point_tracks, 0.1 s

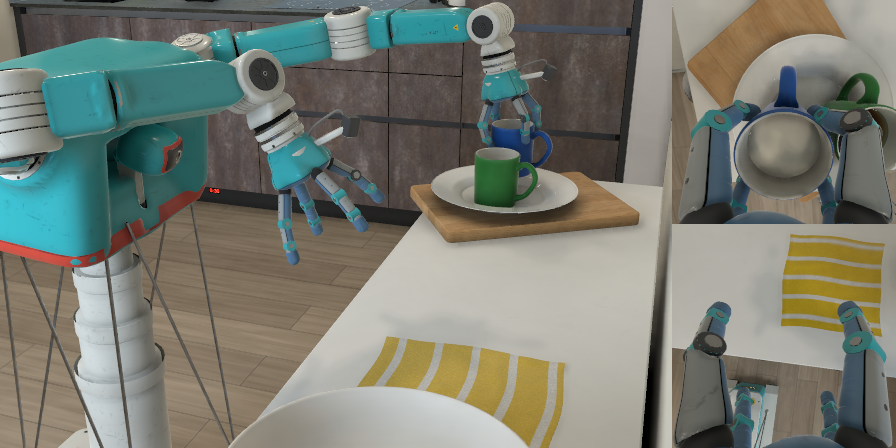R 0 1 1090, 50 84 21, -76 55 -36, 126, tips 0 -72 123, 73 0 123, 0 72 124, -68 0 126. L 334 -164 1567, 26 93 25, 29 17 -94, 72, tips 0 39 122, 39 0 123, 0 -46 123, -46 0 123. Camera 572, -2 -93 -37
0: (287.2, 145.2, 1.065)
1: (376.1, 194.2, 1.116)
2: (291.3, 255.4, 1.064)
3: (0.000, -0.072, 0.123)
4: (0.073, 0.000, 0.123)
5: (0.000, 0.072, 0.124)
6: (-0.068, 0.000, 0.126)
10: (500.1, 73.0, 1.537)
11: (525.7, 137.5, 1.524)
12: (501.5, 133.9, 1.610)
13: (0.000, 0.039, 0.122)
14: (0.039, 0.000, 0.123)
15: (0.000, -0.046, 0.123)
16: (-0.046, 0.000, 0.123)

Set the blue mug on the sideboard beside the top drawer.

0: (287.0, 145.3, 1.065)
1: (375.9, 194.2, 1.116)
2: (291.1, 255.5, 1.064)
3: (0.000, -0.073, 0.123)
5: (0.000, 0.072, 0.123)
6: (-0.072, 0.000, 0.123)
10: (499.6, 71.2, 1.536)
11: (523.2, 135.4, 1.529)
12: (502.9, 132.5, 1.602)
13: (0.000, 0.010, 0.111)
14: (-0.003, 0.000, 0.102)
15: (0.000, -0.001, 0.105)
16: (-0.002, 0.000, 0.107)
